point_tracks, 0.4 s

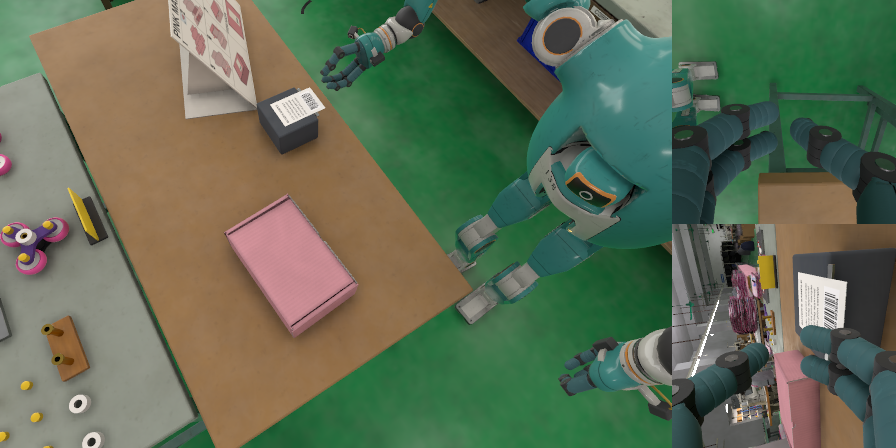R -19 -353 975, -83 55 -2, 17 29 94, 21, tips 0 -19 144, 12 19 146, -12 19 146. L 405 258 699, -11 44 89, -84 44 -32, 8, tips 0 13 145, 12 -12 146, -12 -12 146. Base. Camera 1678, 5 -41 -91
0: (369.0, 47.7, 0.977)
1: (325.6, 69.6, 0.956)
2: (328.8, 80.3, 0.994)
3: (0.000, -0.019, 0.144)
4: (0.012, 0.019, 0.146)
5: (-0.012, 0.019, 0.146)
10: (623.3, 364.5, 0.593)
11: (566.0, 378.1, 0.695)
12: (576.5, 369.2, 0.704)
13: (0.000, 0.013, 0.145)
14: (0.012, -0.012, 0.146)
15: (-0.012, -0.012, 0.146)
base: (0.000, 0.000, 0.000)

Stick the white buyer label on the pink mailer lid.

0: (362.8, 67.9, 1.033)
1: (321.8, 85.2, 0.998)
2: (323.7, 96.5, 1.039)
3: (0.000, -0.021, 0.145)
4: (0.012, 0.020, 0.147)
5: (-0.012, 0.020, 0.147)
10: (623.5, 364.5, 0.592)
11: (566.1, 378.2, 0.695)
12: (576.7, 369.2, 0.704)
13: (0.000, 0.014, 0.145)
